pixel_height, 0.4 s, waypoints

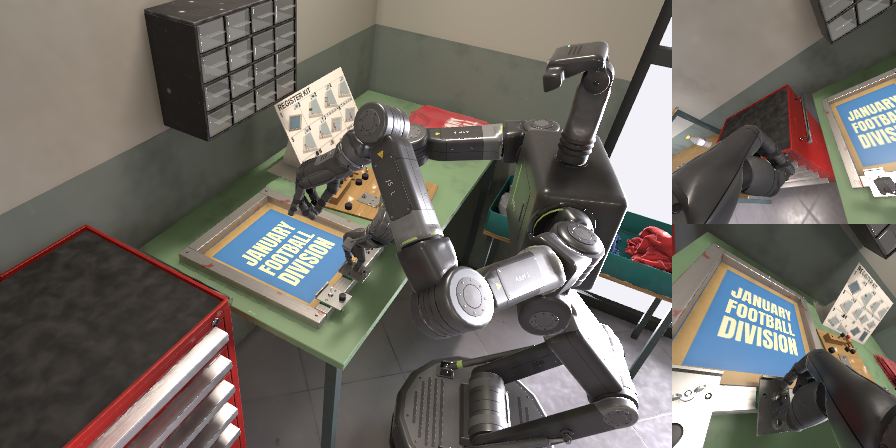R 91 916 1003, 0 100 0, -53 0 85, 6, tips 15 32 124, 15 62 125, 6 44 74, -10 40 66, -22 40 59. L -7 573 786, 0 100 0, 98 0 -19, 0, tips 12 -47 122, 21 -46 124, 5 -51 125, -12 -51 122, -28 -88 110. Base. Camera 975, 3 61 79, 100 -5 0

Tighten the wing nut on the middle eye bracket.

R353259072500433500501t500500500i500500500m500500499r500500500l500500499 L317206402500500500501t509465476i498518490m500513493r500500500l500501501 B500500500
